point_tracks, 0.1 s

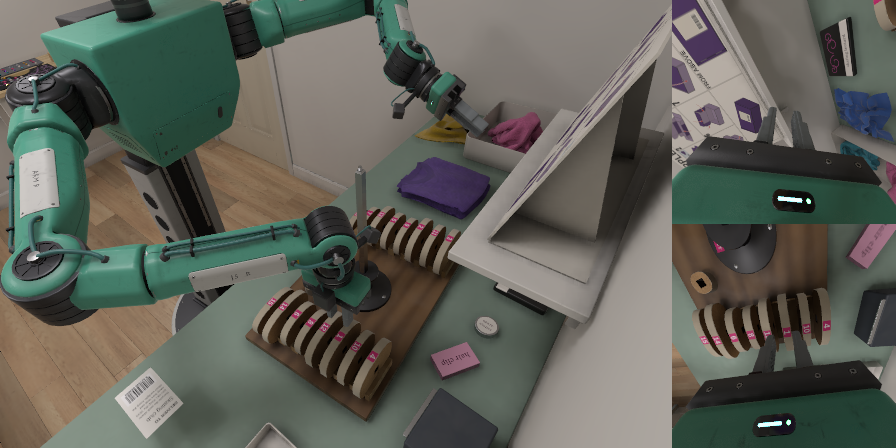R 7 168 712, 8 72 69, 82 35 -45, 25. L 294 -199 791, 71 69 -13, 12 7 99, 23. Base. Camera 776, -7 -72 -69
0: (333.8, 273.0, 0.629)
1: (329.1, 308.1, 0.722)
2: (349.1, 319.1, 0.702)
10: (434.2, 89.2, 0.807)
11: (475.2, 129.7, 0.812)
12: (480.4, 123.2, 0.769)
base: (0.000, 0.000, 0.000)

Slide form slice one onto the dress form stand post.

0: (333.8, 273.0, 0.629)
1: (329.2, 308.1, 0.722)
2: (349.2, 319.1, 0.702)
10: (436.8, 105.3, 0.812)
11: (467.5, 150.0, 0.846)
12: (477.8, 146.2, 0.804)
